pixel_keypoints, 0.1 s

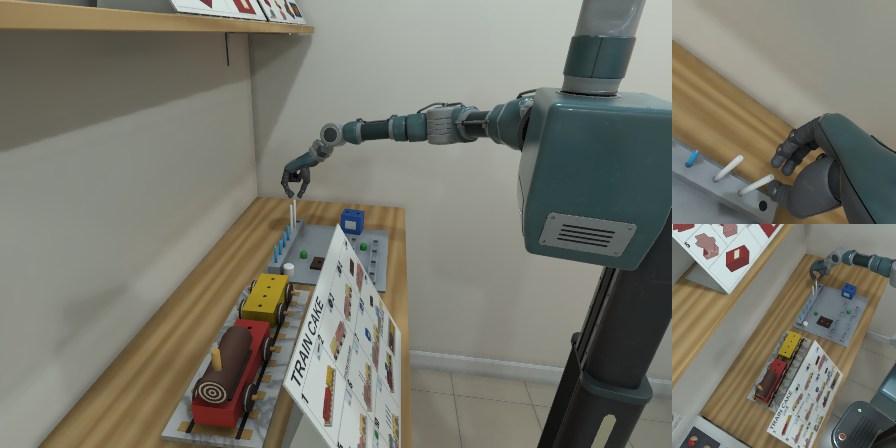R -127 -96 1272, -10 90 43, -99 -15 9, 11, tips 15 34 124, 24 60 125, 6 60 125, -10 40 66, -22 39 60. Base. Camera 615, 3 -90 -43

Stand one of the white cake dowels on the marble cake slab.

R461398500464454500454452500t500500500i500500500m500500500r500500500l500500500 B500500500
